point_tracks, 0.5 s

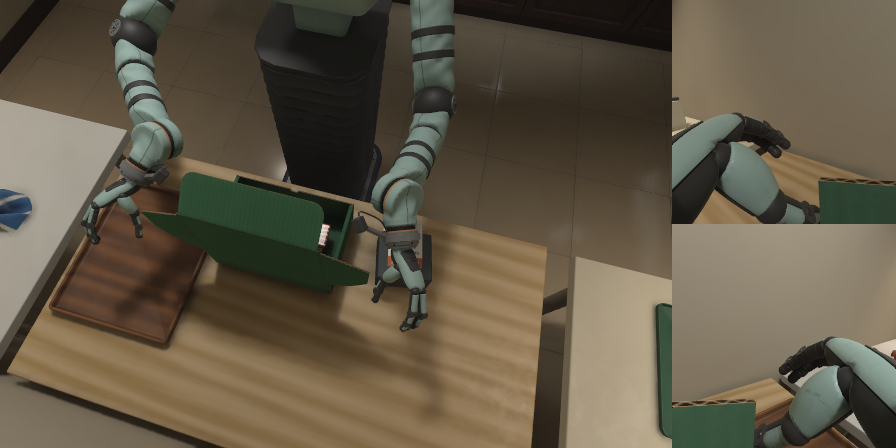R -428 22 761, 0 94 33, -93 12 -35, 61, tips 13 2 105, 18 76 106, 3 76 105. L 98 155 690, -37 85 37, -64 -52 56, 62, tips 13 -2 104, 20 -76 106, 5 -76 105. Base. Camera 903, -2 -39 -92
0: (104.4, 174.0, 0.721)
1: (139.2, 231.7, 0.775)
2: (92.4, 237.2, 0.746)
3: (0.013, 0.002, 0.105)
4: (0.018, 0.076, 0.106)
5: (0.003, 0.076, 0.105)
10: (420.6, 254.4, 0.646)
11: (374.2, 295.7, 0.713)
12: (407.4, 325.4, 0.667)
13: (0.013, -0.002, 0.104)
14: (0.020, -0.076, 0.106)
15: (0.005, -0.076, 0.105)
base: (0.000, 0.000, 0.000)

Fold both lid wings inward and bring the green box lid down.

0: (121.8, 163.1, 0.731)
1: (153.8, 221.6, 0.785)
2: (105.6, 225.0, 0.755)
3: (0.013, 0.000, 0.105)
4: (0.018, 0.079, 0.106)
5: (0.003, 0.078, 0.105)
10: (411.9, 235.4, 0.661)
11: (368.4, 279.0, 0.729)
12: (403.8, 306.8, 0.680)
13: (0.013, 0.000, 0.104)
14: (0.020, -0.078, 0.106)
15: (0.005, -0.078, 0.105)
